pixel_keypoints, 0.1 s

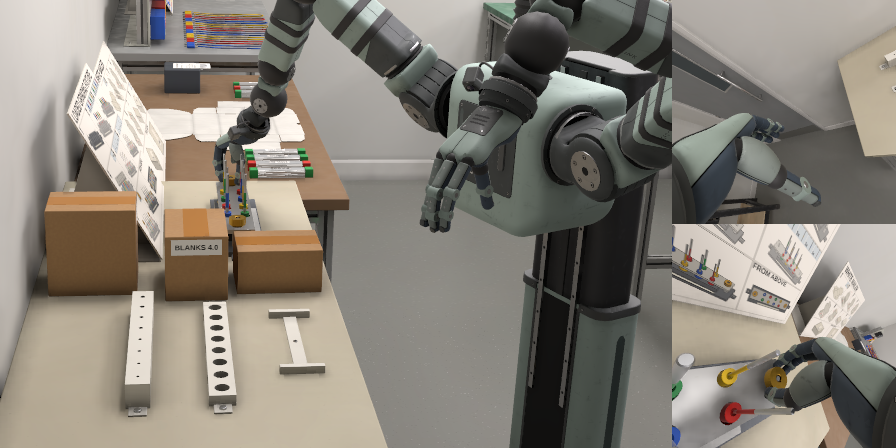R -209 -92 2222, -3 94 33, -71 -25 66, 24, tips 10 20 104, 21 56 105, 6 58 105, -9 36 47. L 136 -16 1236, -4 94 33, 72 -21 66, 81, tips 13 10 103, 18 -89 104, 3 -89 105, -11 -90 102. Base. Camera 718, 4 -94 -33

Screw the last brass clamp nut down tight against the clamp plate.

R394342500403434499387426501t500499500i499501500m500500500r500500501 L629319500 B500500500
